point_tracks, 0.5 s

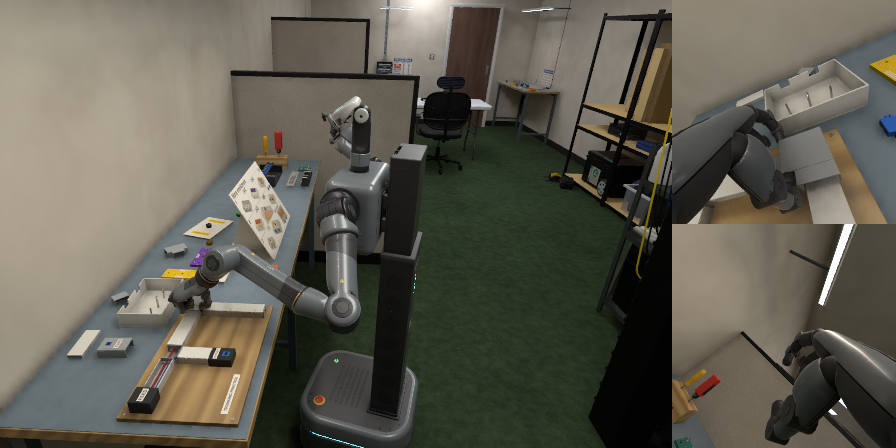R -36 -476 2046, -28 8 96, -37 -93 -3, 31, tips 17 14 108, 27 79 110, 6 44 75, -13 40 67. L -421 247 1235, -5 80 60, 98 -6 16, 24, tips 18 -19 109, 26 -74 109, 6 -45 63, -14 -43 56. Base. Camera 1626, 2 -91 -42
0: (334.4, 117.1, 1.931)
1: (329.6, 129.8, 2.047)
2: (325.7, 120.0, 2.045)
3: (0.017, 0.014, 0.108)
4: (0.027, 0.079, 0.110)
5: (0.006, 0.044, 0.075)
6: (-0.013, 0.040, 0.067)
10: (184.4, 278.0, 1.163)
11: (198.9, 306.6, 1.239)
12: (183.4, 308.1, 1.232)
13: (0.018, -0.019, 0.109)
14: (0.026, -0.074, 0.109)
15: (0.006, -0.045, 0.063)
16: (-0.014, -0.043, 0.056)
base: (0.000, 0.000, 0.000)

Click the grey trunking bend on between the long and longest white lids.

0: (334.4, 117.1, 1.931)
1: (329.5, 129.8, 2.047)
2: (325.6, 120.0, 2.045)
5: (0.006, 0.044, 0.074)
10: (184.8, 279.0, 1.165)
11: (196.3, 308.0, 1.240)
12: (186.2, 308.8, 1.235)
13: (0.021, -0.046, 0.097)
14: (0.024, -0.048, 0.095)
16: (-0.013, -0.043, 0.056)
